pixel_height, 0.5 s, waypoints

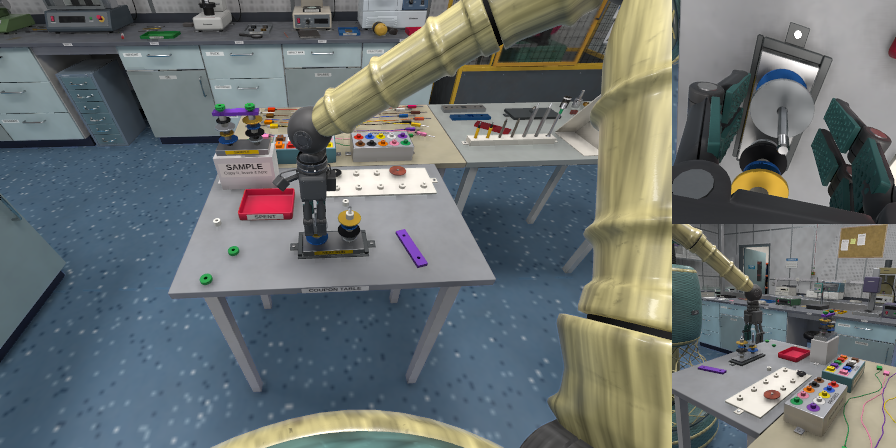R -50 497 551, 0 100 1, -5 -1 100, 67. Camera 595, 0 68 73, 100 0 0

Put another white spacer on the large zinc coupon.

R320192153500480500468
